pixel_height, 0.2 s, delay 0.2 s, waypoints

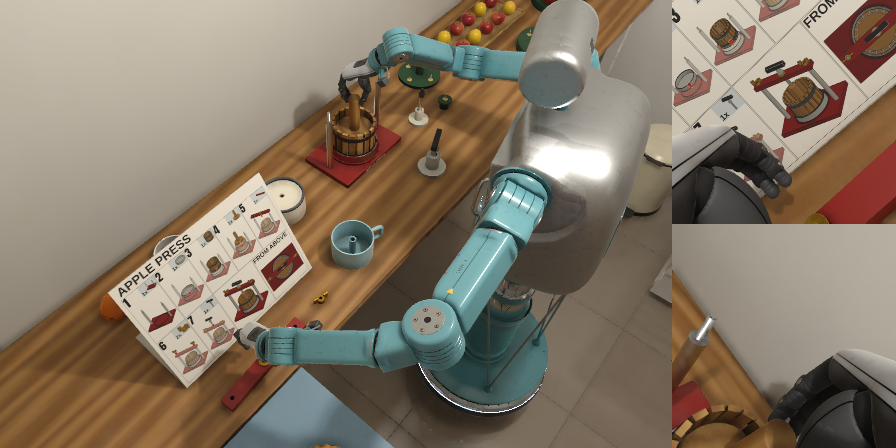R 34 1018 1192, -2 100 0, -90 -2 43, 23, tips 15 26 124, 21 65 125, 3 63 125. L -182 1157 511, 0 100 0, 79 0 -61, 62, tips 15 -8 124, 21 -85 125, 4 -85 125. Base. Camera 1221, -1 80 60, 100 2 0

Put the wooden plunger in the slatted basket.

R353113150500500500486t503527490i499481493m502490495 L261350064500500500501t500500500i500500500m500500500
